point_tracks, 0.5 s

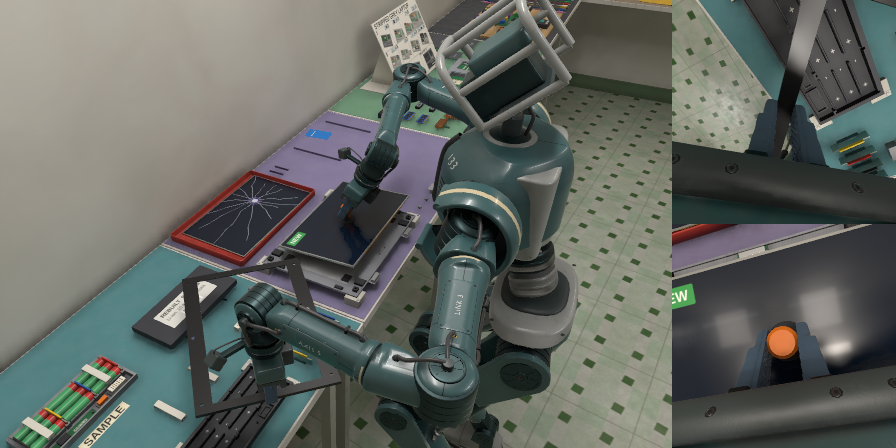R 26 -34 1449, -38 60 70, 48 -52 71, 26. L -117 296 1000, 1 80 60, -27 -57 77, 16. Base. Camera 937, -1 -80 -60
0: (364.4, 178.9, 1.365)
1: (340.8, 214.2, 1.433)
2: (349.2, 205.3, 1.465)
10: (263.4, 344.8, 0.929)
11: (267.1, 382.3, 1.014)
12: (270.8, 398.5, 0.987)
base: (0.000, 0.000, 0.000)

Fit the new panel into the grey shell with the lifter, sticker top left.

0: (362.3, 188.7, 1.351)
1: (341.1, 221.6, 1.427)
2: (344.9, 217.5, 1.442)
10: (263.5, 344.8, 0.928)
11: (267.9, 385.7, 1.008)
12: (270.0, 394.8, 0.992)
